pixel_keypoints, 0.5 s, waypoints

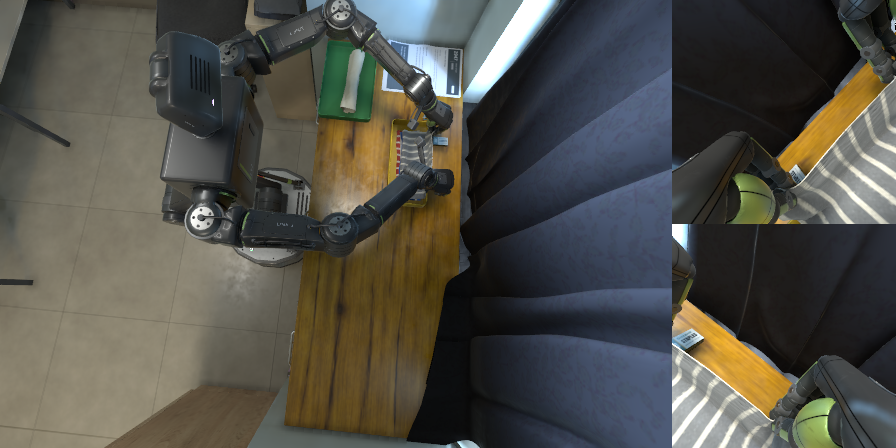R 329 -143 1124, -1 6 100, 100 -5 1, 0, tips 14 42 124, 21 49 125, 3 52 127, -12 47 122, -27 49 109. L 338 -322 1162, 2 16 99, -96 -29 7, 0, tips 14 -43 124, 21 -52 126, 4 -49 124, -13 -46 122, -28 -49 110. Base. Camera 1922, 0 -20 -98

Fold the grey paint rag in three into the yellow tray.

R600424506587435506593435505t504521490i499487494m501492495r500501500l500500500 L600336506589360506594362505t503478490i498515494m500505498r500500500 B500500500
